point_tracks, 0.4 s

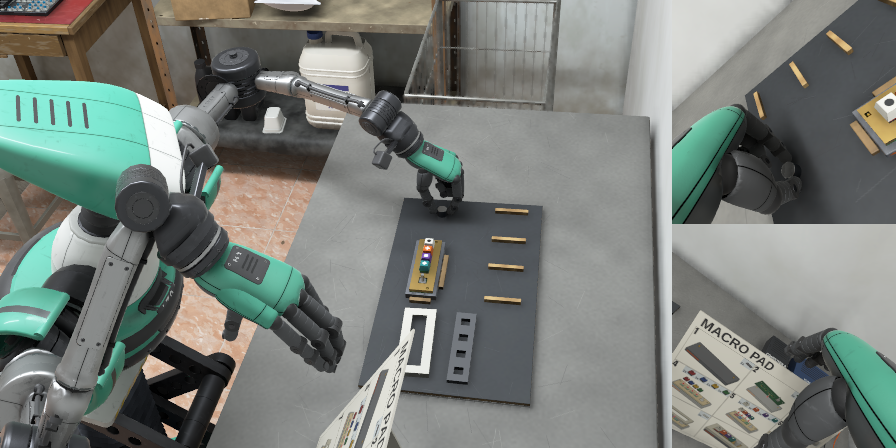R -58 121 933, 10 75 65, 97 9 -25, 96, tips 15 -12 123, 21 106 124, 4 106 125, -13 107 122, -28 104 102. L 197 -30 1629, 11 76 65, -97 -6 23, 7, tips 15 -31 125, 15 -63 126, 6 -44 74, -10 -41 66, -21 -39 60. Base. Camera 1077, -10 -76 -65
0: (263.8, 254.4, 0.856)
1: (229.8, 330.6, 0.948)
2: (333.5, 343.5, 0.919)
3: (0.015, -0.012, 0.123)
4: (0.021, 0.106, 0.124)
5: (0.004, 0.106, 0.125)
6: (-0.013, 0.107, 0.122)
7: (-0.028, 0.104, 0.102)
10: (439.0, 154.5, 1.551)
11: (433.7, 206.3, 1.632)
12: (448.3, 207.1, 1.626)
13: (0.015, -0.031, 0.125)
14: (0.015, -0.063, 0.126)
15: (0.006, -0.044, 0.074)
16: (-0.010, -0.041, 0.066)
17: (-0.021, -0.039, 0.060)
base: (0.000, 0.000, 0.000)

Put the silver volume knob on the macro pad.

10: (439.0, 154.5, 1.551)
11: (435.6, 206.3, 1.631)
12: (446.4, 206.9, 1.627)
13: (0.016, -0.041, 0.121)
14: (0.017, -0.052, 0.123)
15: (0.006, -0.044, 0.071)
16: (-0.010, -0.041, 0.064)
17: (-0.021, -0.039, 0.057)
